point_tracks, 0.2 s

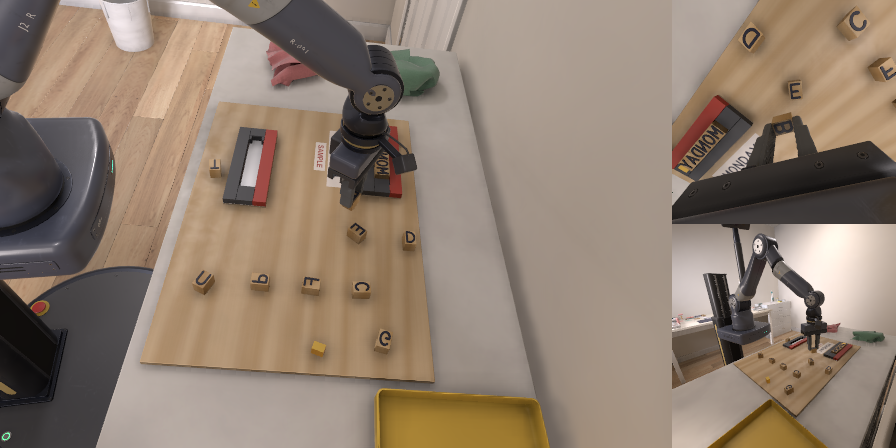R 27 -52 765, -10 61 79, -51 65 -56, 27. Camera 647, 10 -60 -79
0: (361.0, 139.0, 0.670)
1: (357.6, 183.9, 0.778)
2: (344.1, 200.8, 0.752)

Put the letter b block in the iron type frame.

0: (324.3, 127.4, 0.677)
1: (327.3, 176.1, 0.781)
2: (309.5, 186.1, 0.763)
